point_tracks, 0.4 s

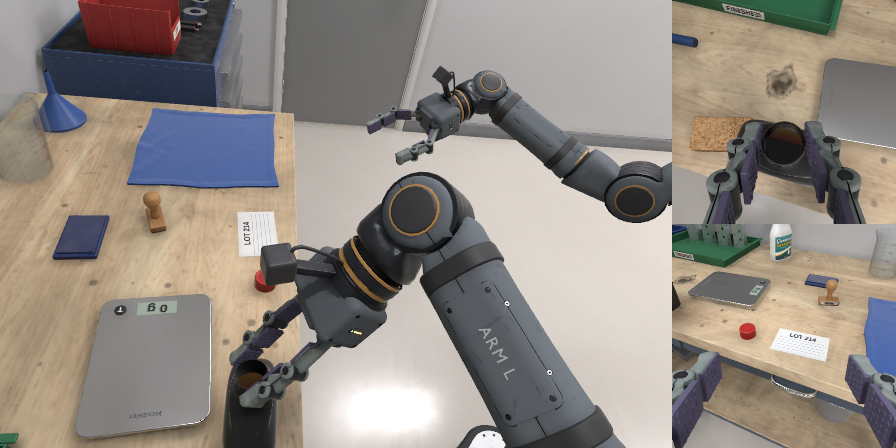R 91 -153 825, -88 45 -16, -45 -65 61, 94. L -80 146 436, -69 66 28, -37 -66 65, 33. Camera 1537, 14 -73 -67
0: (437.4, 114.8, 0.844)
1: (399.9, 158.5, 0.790)
2: (368.5, 125.7, 0.859)
10: (338.1, 295.7, 0.403)
11: (247.4, 348.0, 0.453)
12: (260.9, 394.8, 0.419)

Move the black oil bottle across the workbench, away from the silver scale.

0: (437.3, 114.9, 0.844)
1: (399.8, 158.6, 0.790)
2: (368.4, 125.8, 0.860)
10: (341.0, 282.0, 0.393)
11: (250.5, 343.7, 0.439)
12: (259.4, 374.9, 0.416)
